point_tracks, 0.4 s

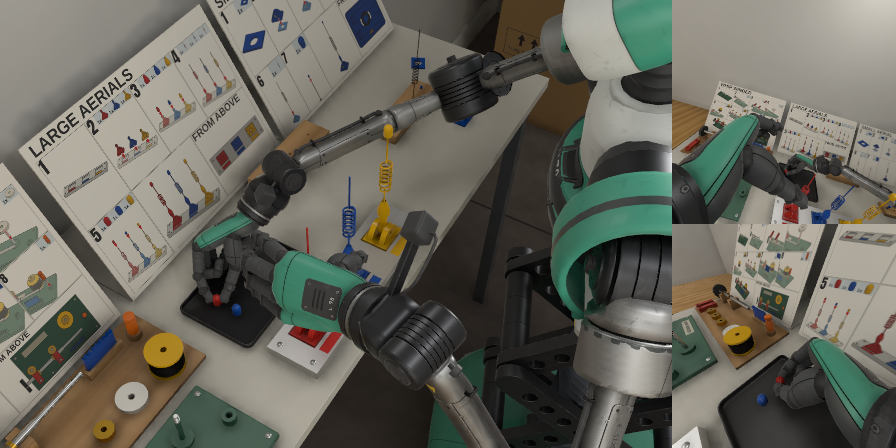R -189 112 1303, -1 99 14, -100 -2 2, 1, tips 15 36 124, 16 58 125, 7 44 68, -9 40 61, -21 39 55. L -31 29 913, -4 -25 97, 98 15 8, 96, tips 15 12 123, 21 -106 124, 4 -106 125, -13 -107 122, -28 -104 102. Base. Camera 1081, 0 -65 -76
0: (215.3, 218.5, 1.286)
1: (222.2, 293.5, 1.302)
2: (209.4, 293.2, 1.303)
3: (0.015, 0.036, 0.124)
4: (0.016, 0.058, 0.125)
5: (0.007, 0.044, 0.068)
6: (-0.009, 0.040, 0.061)
7: (-0.021, 0.039, 0.055)
10: (308.6, 284.3, 0.797)
11: (358.5, 257.3, 0.918)
12: (255.6, 241.6, 0.908)
13: (0.015, 0.012, 0.123)
14: (0.021, -0.106, 0.124)
15: (0.004, -0.106, 0.125)
16: (-0.013, -0.107, 0.122)
17: (-0.028, -0.104, 0.102)
base: (0.000, 0.000, 0.000)

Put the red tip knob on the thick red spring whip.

0: (220.2, 195.9, 1.242)
1: (227.1, 273.8, 1.258)
2: (214.1, 273.5, 1.259)
3: (0.017, 0.049, 0.120)
4: (0.018, 0.047, 0.121)
5: (0.007, 0.044, 0.065)
6: (-0.009, 0.040, 0.058)
7: (-0.021, 0.040, 0.053)
10: (308.8, 284.2, 0.797)
11: (358.7, 257.2, 0.918)
12: (255.8, 241.5, 0.908)
